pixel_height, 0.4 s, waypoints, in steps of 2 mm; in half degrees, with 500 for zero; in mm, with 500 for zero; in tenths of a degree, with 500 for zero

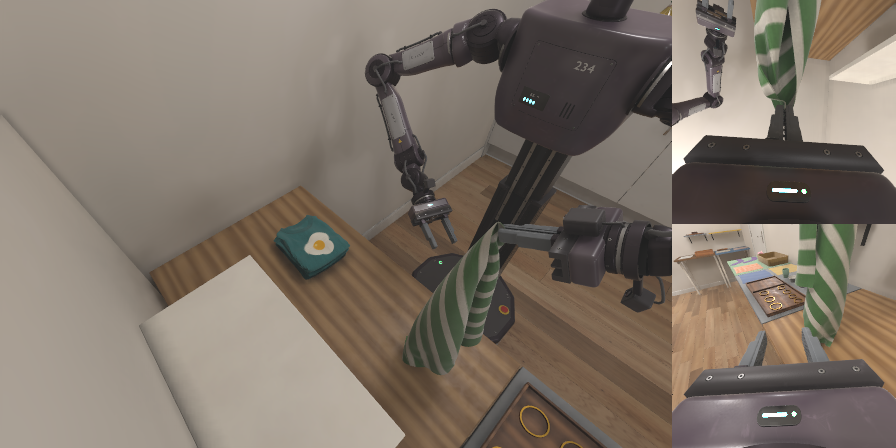R 280 713 555, 28 28 -92, -96 0 -29, 50. L 253 383 310, -62 50 60, -69 0 -72, 2. Base. Camera 1725, -2 75 66, 100 3 0

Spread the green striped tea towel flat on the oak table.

R442240506 L509232671500500500498 B500500500
